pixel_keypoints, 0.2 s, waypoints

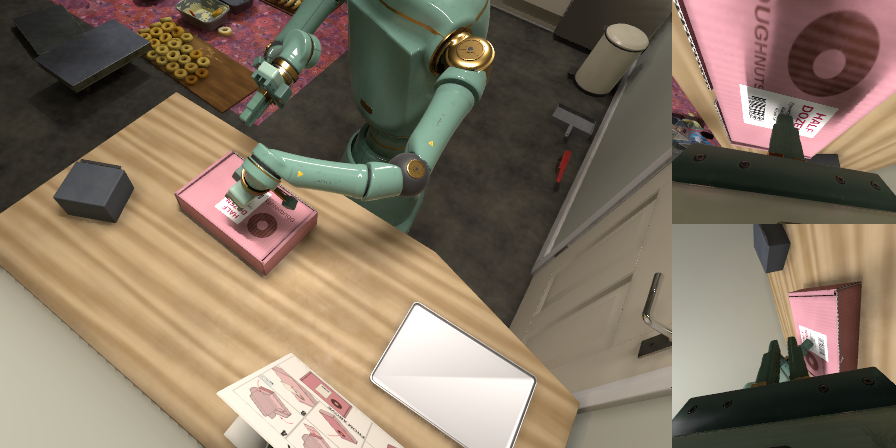R -206 -246 944, -60 80 -7, 17 21 96, 12. L -218 -62 954, -41 22 88, -61 65 -45, 0. Base. Camera 873, 8 -52 -85

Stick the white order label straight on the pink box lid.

R443283500 L420434501405462501411454501 B500500500
